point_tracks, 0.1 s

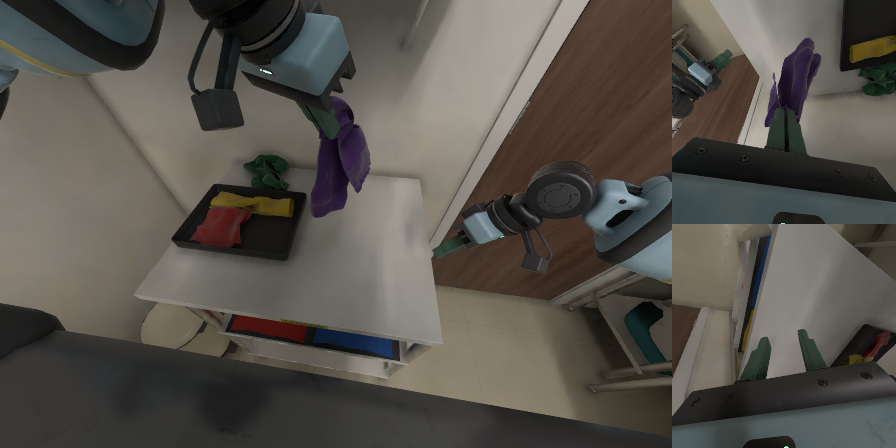R 238 55 482, -39 50 77, -85 12 -51, 39. L -11 -128 291, 34 24 91, -77 -48 41, 2. Base. Head 8 50. Camera 518, 0 -65 -76
0: (499.0, 220.0, 0.390)
1: (453.6, 246.1, 0.497)
2: (437.2, 251.1, 0.467)
10: (271.0, 31.2, 0.182)
11: (319.9, 122.3, 0.296)
12: (332.8, 127.5, 0.287)
base: (0.000, 0.000, 0.000)
head: (0.146, 0.867)

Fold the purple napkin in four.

0: (503.5, 220.5, 0.390)
1: (452.4, 244.8, 0.497)
2: (439.0, 251.3, 0.461)
10: (260.1, 29.5, 0.187)
11: (317.0, 121.4, 0.298)
12: (327.3, 126.6, 0.288)
